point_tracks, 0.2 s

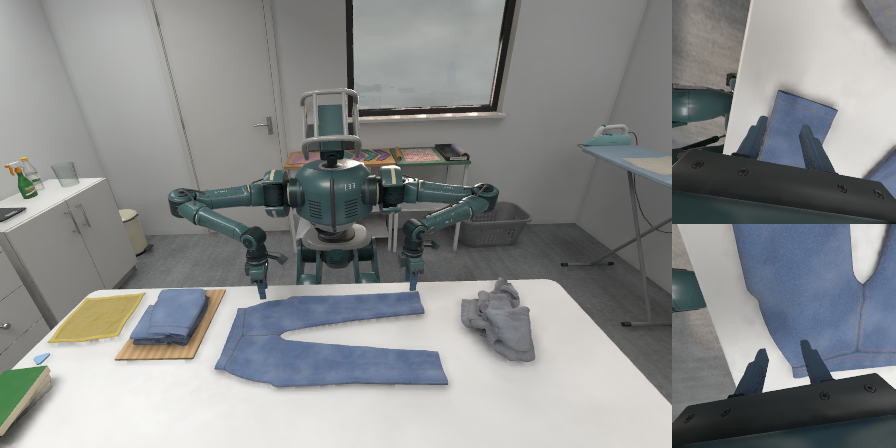R -249 229 1148, 5 88 47, 10 46 -88, 45. L 261 204 1168, 4 88 47, 9 46 -88, 45. Base. Camera 803, -4 -89 -46
0: (257.3, 260.6, 1.091)
1: (263.5, 283.6, 1.176)
2: (261.7, 295.8, 1.119)
10: (411.7, 252.5, 1.112)
11: (412.2, 287.2, 1.139)
12: (406.8, 275.7, 1.197)
base: (0.000, 0.000, 0.000)

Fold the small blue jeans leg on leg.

0: (258.1, 265.3, 1.103)
1: (264.8, 287.8, 1.187)
2: (262.0, 300.1, 1.130)
10: (411.9, 255.6, 1.123)
11: (411.9, 290.0, 1.151)
12: (407.5, 278.4, 1.208)
